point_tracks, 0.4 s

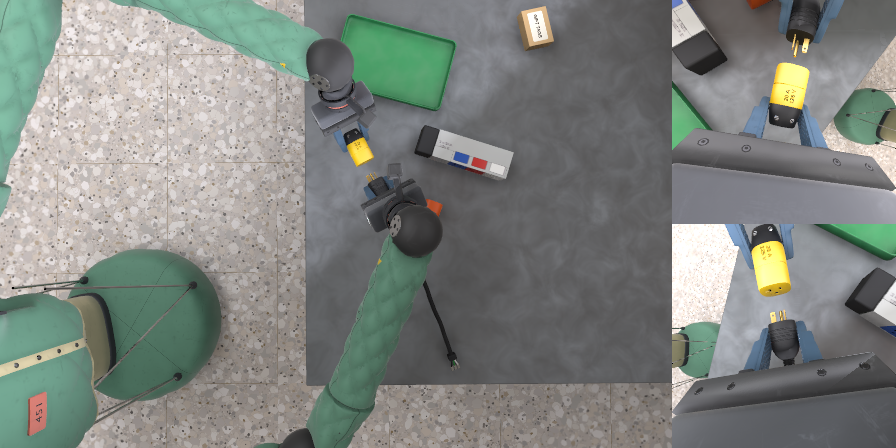R 86 -75 1081, -24 -42 88, 89 -46 2, 34. L 36 -172 1087, 24 48 84, -89 46 -2, 39. Camera 2030, 0 -3 -100
0: (397.5, 209.6, 0.976)
1: (365.7, 192.6, 1.081)
2: (389.2, 180.2, 1.082)
10: (339.4, 99.0, 0.986)
11: (340.1, 145.5, 1.087)
12: (365.5, 132.3, 1.088)

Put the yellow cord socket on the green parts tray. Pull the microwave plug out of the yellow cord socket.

0: (398.8, 211.7, 0.976)
1: (374.3, 190.6, 1.081)
2: (383.0, 186.1, 1.081)
10: (338.5, 97.1, 0.986)
11: (341.4, 142.7, 1.087)
12: (362.7, 131.6, 1.088)
